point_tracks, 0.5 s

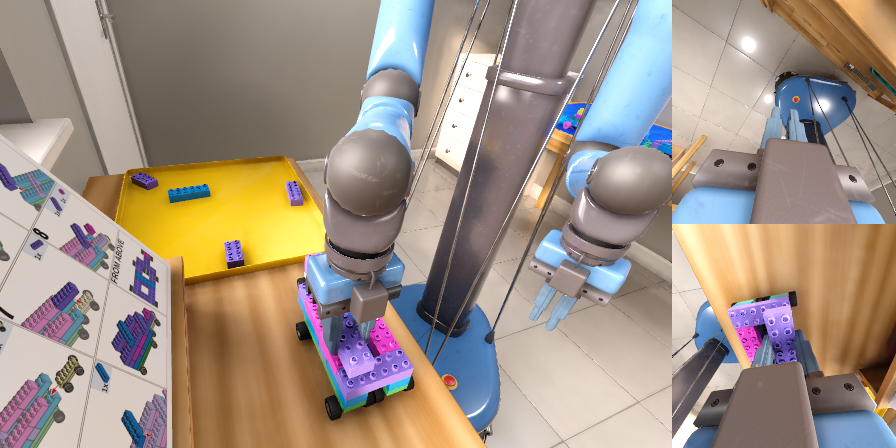R 13 137 430, -7 82 57, -92 17 -36, 31. L 310 134 510, -7 82 57, -71 -45 55, 12. Base. Camera 472, 7 -82 -57
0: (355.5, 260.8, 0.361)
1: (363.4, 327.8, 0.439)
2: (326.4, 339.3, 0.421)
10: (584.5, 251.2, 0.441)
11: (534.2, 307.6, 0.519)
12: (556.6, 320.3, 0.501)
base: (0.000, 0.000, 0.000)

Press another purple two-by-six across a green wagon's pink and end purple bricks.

0: (354.2, 274.3, 0.372)
1: (351.6, 340.6, 0.445)
2: (337.2, 345.3, 0.437)
